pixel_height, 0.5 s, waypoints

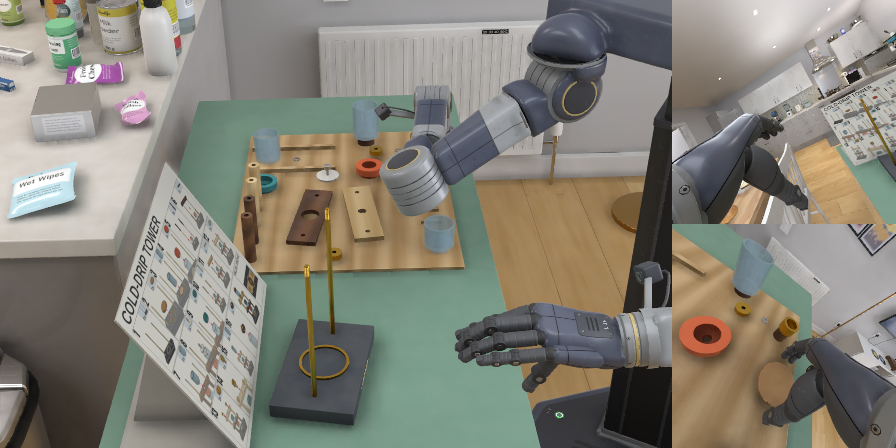R 165 980 1731, 0 100 0, 17 0 99, 85, tips 15 -3 125, 24 97 126, 7 97 125, -10 40 67, -21 39 59. L 166 724 817, -71 69 12, 70 71 9, 96, tips 15 12 123, 21 -106 124, 4 -106 125, -13 -107 122, -28 -104 102. Base. Camera 1013, -2 54 84, 100 3 0

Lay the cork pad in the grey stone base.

R427168028500500500492t500504500i500496500m500495500r500500500l500500500 L498360289 B500500500
